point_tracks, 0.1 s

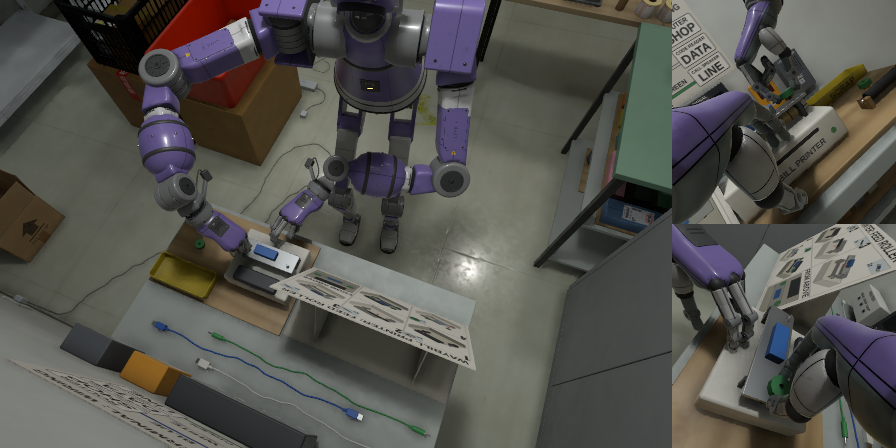R -243 57 1084, 5 46 89, 84 46 -28, 11, tips 16 28 124, 15 65 126, 7 44 63, -10 42 56. L -135 26 1156, -30 73 61, 62 -34 71, 60, tips 15 -9 124, 24 -85 126, 6 -85 125, -10 -40 66. Base. Camera 1086, -6 -45 -89
0: (225.8, 223.8, 0.978)
1: (234.1, 242.6, 1.089)
2: (243.7, 248.5, 1.080)
3: (0.016, 0.028, 0.124)
4: (0.015, 0.065, 0.126)
5: (0.007, 0.044, 0.063)
6: (-0.010, 0.042, 0.056)
10: (296.0, 198.6, 1.083)
11: (295.1, 227.6, 1.185)
12: (274.1, 238.2, 1.127)
13: (0.015, -0.009, 0.124)
14: (0.024, -0.085, 0.126)
15: (0.006, -0.085, 0.125)
16: (-0.010, -0.040, 0.066)
base: (0.000, 0.000, 0.000)

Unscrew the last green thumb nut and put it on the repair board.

0: (225.6, 224.2, 0.978)
1: (235.2, 245.3, 1.086)
2: (242.9, 245.9, 1.084)
3: (0.015, 0.038, 0.122)
4: (0.017, 0.053, 0.122)
5: (0.007, 0.045, 0.063)
6: (-0.011, 0.044, 0.055)
10: (296.1, 200.3, 1.087)
11: (294.1, 229.4, 1.185)
12: (277.0, 238.4, 1.140)
15: (0.006, -0.075, 0.124)
16: (-0.010, -0.041, 0.066)
